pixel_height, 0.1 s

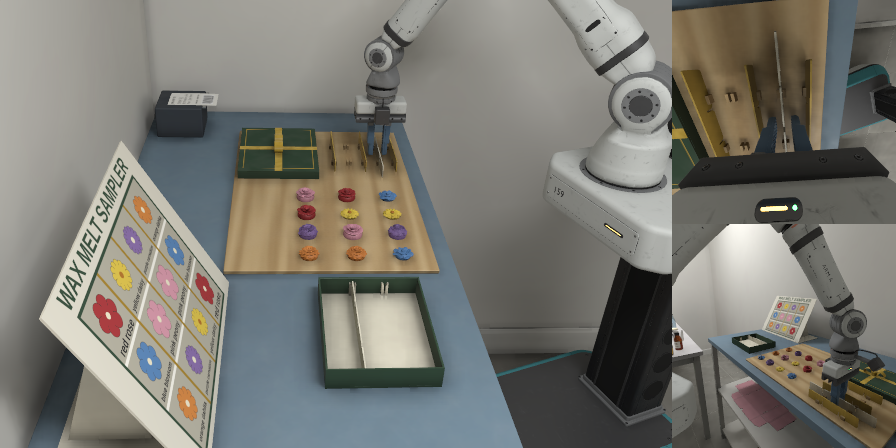R 125 692 1497, 1 100 0, 100 -1 8, 20. Base. Camera 721, 2 51 86, 100 -4 0

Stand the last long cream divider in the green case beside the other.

R376148028500500500480 B500500500
